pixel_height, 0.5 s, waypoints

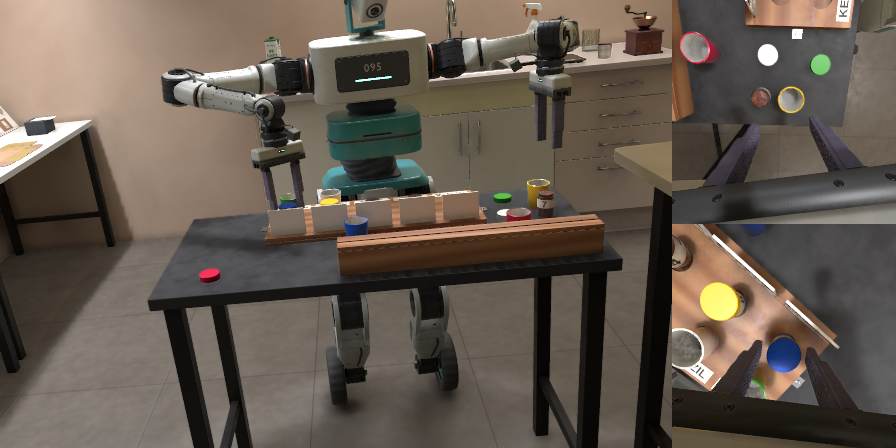R -183 569 1613, 5 99 -9, -84 0 -54, 64. L 493 458 1622, 0 100 0, -17 0 99, 74. Base. Camera 642, -4 36 93, 99 10 0

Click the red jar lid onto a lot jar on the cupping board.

R273194122500500500500 L548139184 B500500500
